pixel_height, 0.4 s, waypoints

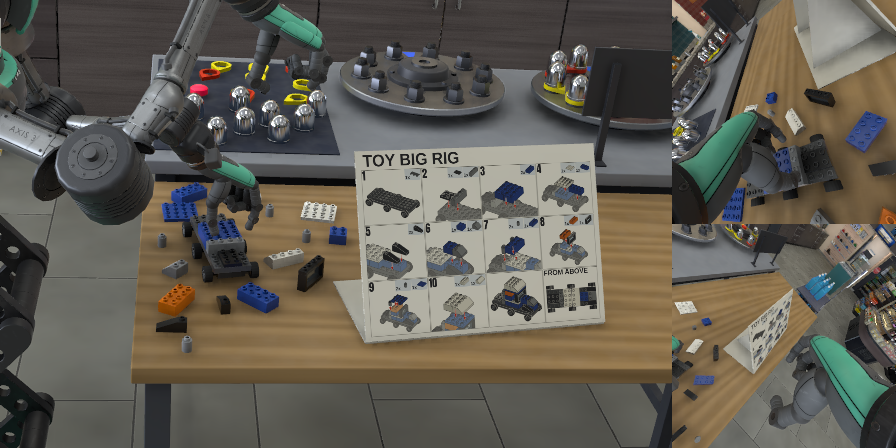R -19 552 1466, 0 100 0, 92 0 40, 36, tips 15 12 112, 15 82 114, 6 43 74, -10 40 66, -21 39 59. L -100 887 1688, -2 100 -2, -86 -3 -50, 32, tips 15 -14 125, 15 -78 125, 7 -43 74, -10 -40 66, -21 -39 60. Base. Camera 969, 4 46 89, 100 -8 0

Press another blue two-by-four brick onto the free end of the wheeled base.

R288089417500499499501t500500500i500500499m500500499r500500500l500500500 L252256073503466498494t500494499i500507500m500500500r500500500l500500499 B500500500
